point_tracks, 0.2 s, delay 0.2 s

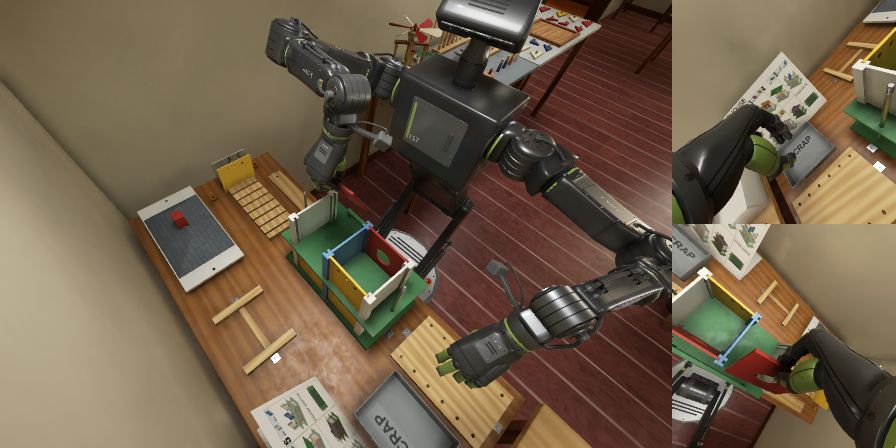R 0 -97 711, 21 25 94, -70 71 -3, 1, tips 14 38 125, 24 53 126, 6 55 126, -10 42 56, -22 42 51. L 230 266 595, -5 57 82, 90 -33 28, 21, tips 15 -29 124, 24 -64 126, 7 -65 125, -10 -41 66, -22 -39 60. Base. Camera 939, 4 -57 -82
0: (322.1, 159.1, 0.597)
1: (338.1, 178.8, 0.711)
2: (331.9, 185.1, 0.710)
3: (0.014, 0.038, 0.125)
4: (0.024, 0.053, 0.126)
5: (0.006, 0.055, 0.126)
6: (-0.010, 0.042, 0.056)
7: (-0.022, 0.042, 0.051)
10: (478.4, 343.1, 0.496)
11: (459.7, 352.9, 0.601)
12: (443.4, 362.2, 0.589)
13: (0.015, -0.029, 0.124)
14: (0.024, -0.064, 0.126)
15: (0.007, -0.065, 0.125)
16: (-0.010, -0.041, 0.066)
17: (-0.022, -0.039, 0.060)
base: (0.000, 0.000, 0.000)

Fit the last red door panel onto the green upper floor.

0: (324.6, 162.3, 0.597)
1: (341.2, 181.7, 0.710)
2: (335.1, 187.6, 0.710)
3: (0.017, 0.055, 0.119)
4: (0.021, 0.042, 0.123)
5: (0.006, 0.049, 0.122)
6: (-0.011, 0.042, 0.056)
7: (-0.021, 0.042, 0.051)
10: (477.9, 342.8, 0.497)
11: (459.3, 352.6, 0.601)
12: (442.9, 361.9, 0.590)
13: (0.015, -0.028, 0.124)
14: (0.024, -0.065, 0.126)
17: (-0.021, -0.039, 0.059)
